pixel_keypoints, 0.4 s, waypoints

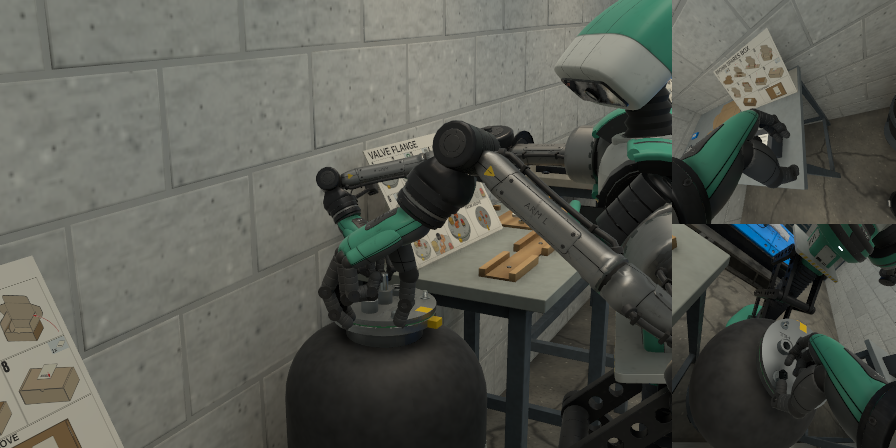R 76 117 1608, 3 97 25, 68 16 -71, 12, tips 17 28 106, 17 67 108, 6 43 71, -10 41 61, -22 40 55. L 43 104 909, 3 96 26, 99 1 -17, 44, tips 15 -17 125, 24 -76 125, 6 -77 125, -10 -40 66, -22 -39 60. Base. Camera 567, -3 -97 -26

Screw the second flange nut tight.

R535499499528584492546584507t500500500i500500500m500501503r500500503l500500503 L534483500562635500511633500t500500500r500500500l500500499 B500500500
